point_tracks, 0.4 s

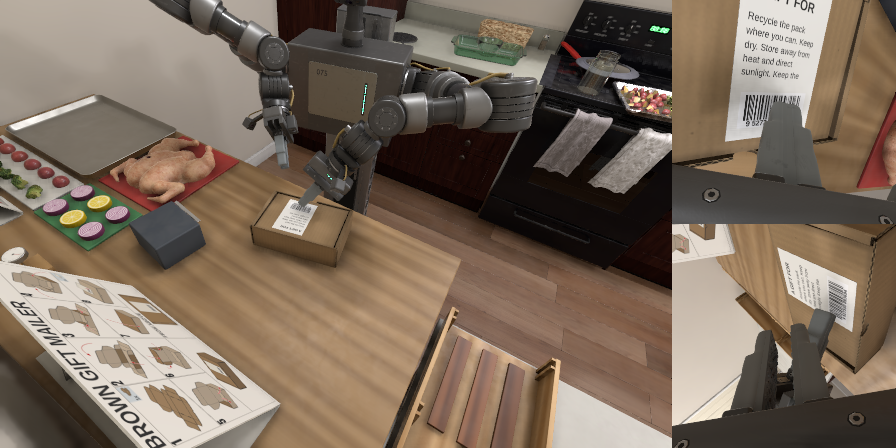R -129 -151 809, 15 97 -21, 11 19 98, 12. L -79 -58 823, -65 57 50, -74 -64 -21, 0. Base. Camera 642, 6 -70 -71
0: (276.8, 117.4, 0.834)
1: (280.6, 158.9, 0.794)
2: (284.0, 163.8, 0.825)
10: (334.5, 168.1, 0.763)
11: (300.4, 197.0, 0.821)
12: (306.4, 202.3, 0.825)
base: (0.000, 0.000, 0.000)

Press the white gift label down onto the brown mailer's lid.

0: (276.8, 117.3, 0.834)
1: (280.6, 158.8, 0.794)
2: (284.0, 163.7, 0.825)
10: (334.7, 171.5, 0.776)
11: (301.1, 199.7, 0.834)
12: (307.1, 204.9, 0.839)
